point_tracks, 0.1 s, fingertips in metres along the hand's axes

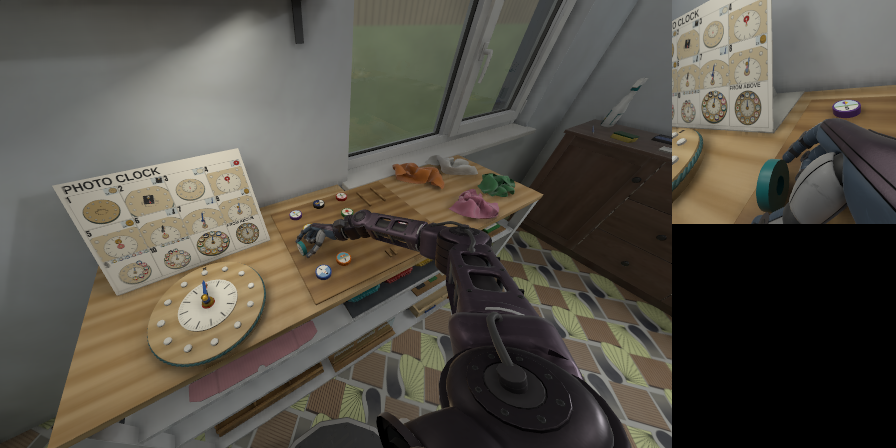R -99 71 688, -67 74 5, -56 -55 61, 38, tips 12 5 105, 13 74 105, 6 36 60, -8 34 51, -18 33 47. Base. Camera 549, 0 -74 -67
0: (329.0, 217.1, 0.682)
1: (307.3, 251.9, 0.670)
2: (298.4, 240.3, 0.705)
3 thumb: (0.012, 0.005, 0.105)
4 index: (0.013, 0.074, 0.105)
5 middle: (0.006, 0.036, 0.060)
6 ring: (-0.008, 0.034, 0.051)
7 little: (-0.018, 0.033, 0.047)
base: (0.000, 0.000, 0.000)

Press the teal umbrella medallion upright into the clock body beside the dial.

0: (329.0, 216.6, 0.680)
1: (307.5, 251.7, 0.670)
2: (298.6, 240.1, 0.705)
5 middle: (0.006, 0.037, 0.062)
6 ring: (-0.008, 0.035, 0.054)
7 little: (-0.018, 0.033, 0.050)
